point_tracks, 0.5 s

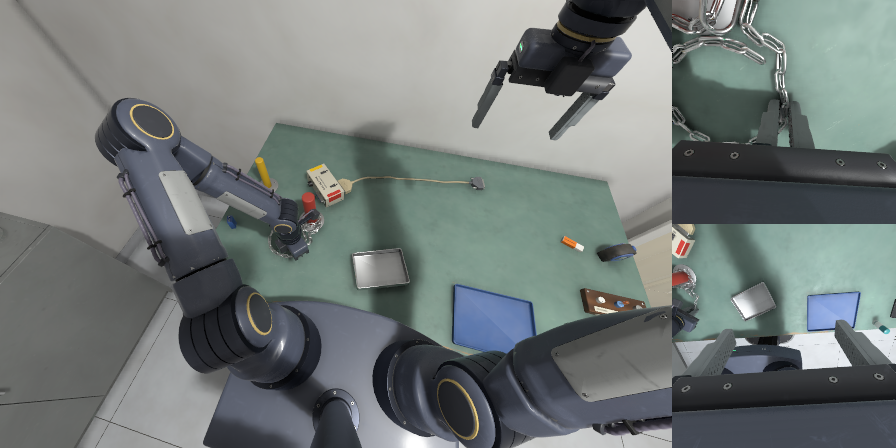R 291 -160 414, 0 51 86, 97 20 -12, 110. L -128 93 828, 0 51 86, 58 70 -41, 10. Base. Head 14 60. Camera 774, 0 -50 -86
0: (576.8, 39.5, 0.310)
1: (474.4, 117.0, 0.422)
2: (560.0, 129.8, 0.406)
10: (289.4, 234.4, 0.725)
11: (297.6, 255.4, 0.822)
12: (292.7, 248.4, 0.834)
base: (0.000, 0.000, 0.000)
head: (0.240, 1.040)

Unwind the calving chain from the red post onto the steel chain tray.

0: (576.7, 39.4, 0.311)
1: (474.4, 117.0, 0.422)
2: (560.0, 129.7, 0.406)
10: (289.7, 230.0, 0.704)
11: (297.2, 250.8, 0.804)
12: (293.9, 246.1, 0.812)
